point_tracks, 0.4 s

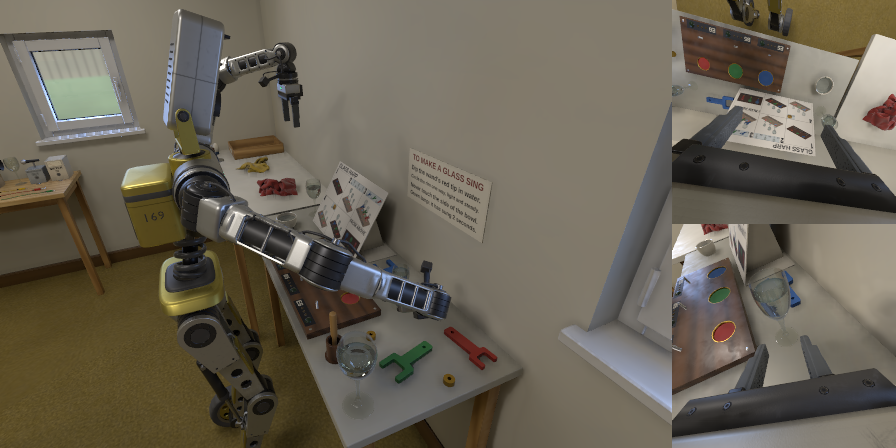R 204 207 1008, -8 14 99, 99 -10 10, 45. L -152 -354 1230, 5 89 46, -38 -41 83, 110. Base. Camera 746, -5 -89 -46
0: (421.3, 299.9, 0.890)
1: (396.3, 298.2, 1.005)
2: (418.9, 295.4, 1.011)
10: (286.7, 82.1, 1.175)
11: (285.5, 116.4, 1.284)
12: (296.0, 122.9, 1.176)
base: (0.000, 0.000, 0.000)

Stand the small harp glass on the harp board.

0: (418.9, 299.7, 0.906)
1: (394.6, 298.1, 1.021)
2: (416.9, 295.3, 1.027)
